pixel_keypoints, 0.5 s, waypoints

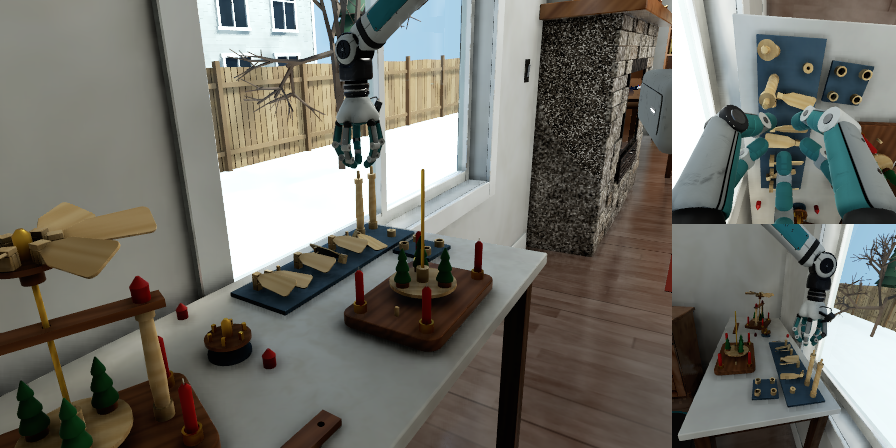R 57 -153 1131, 6 95 31, 4 30 -95, 37, tips 0 -26 147, 25 -8 147, 15 21 146, -15 21 146, -25 -8 147. Base. Camera 423, -5 -95 -31

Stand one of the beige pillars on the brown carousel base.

R519330531520401527521406534t500500500i500500499m500500500r500500500l500500500 B500500500
